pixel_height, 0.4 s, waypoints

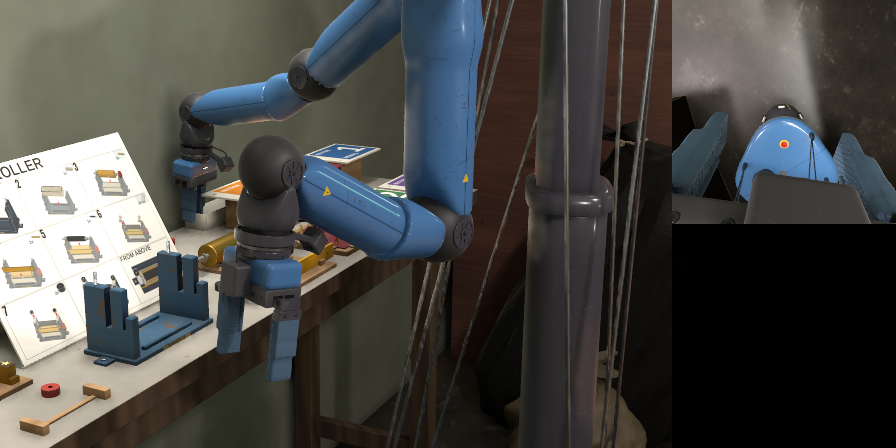R -304 591 2169, -9 99 6, 46 0 89, 18. L -99 488 1161, -11 99 -8, -62 0 79, 94. Camera 624, 0 27 96, 100 0 0

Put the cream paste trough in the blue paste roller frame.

R191213033500500499482 L252355136
